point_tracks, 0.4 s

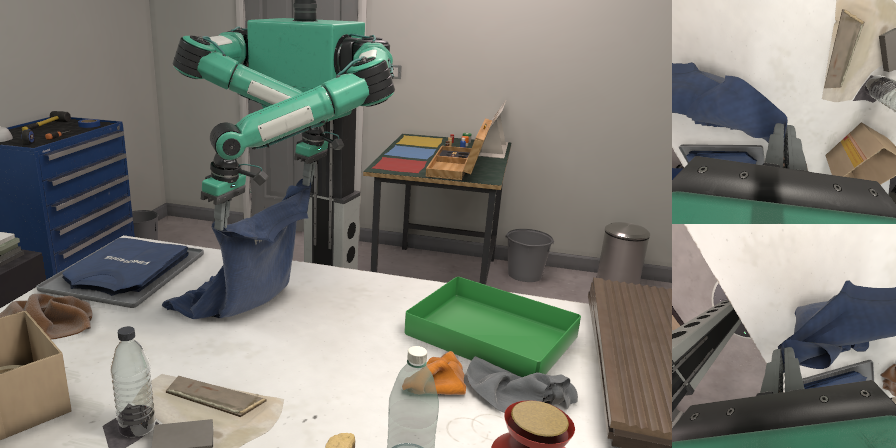R -84 -127 1851, -14 90 42, -47 31 -82, 4. L -276 0 1502, -15 90 41, -47 30 -83, 3. Base. Camera 1687, 2 -94 -35
0: (311.8, 141.3, 1.801)
1: (308.6, 178.9, 1.861)
2: (304.5, 181.0, 1.842)
10: (223.8, 176.4, 1.453)
11: (217.0, 224.4, 1.493)
12: (222.9, 221.5, 1.512)
base: (0.000, 0.000, 0.000)

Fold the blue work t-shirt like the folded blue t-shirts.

0: (311.9, 141.3, 1.801)
1: (308.5, 179.0, 1.860)
2: (304.8, 180.8, 1.843)
10: (223.7, 176.1, 1.453)
11: (217.1, 224.0, 1.493)
12: (222.5, 221.3, 1.511)
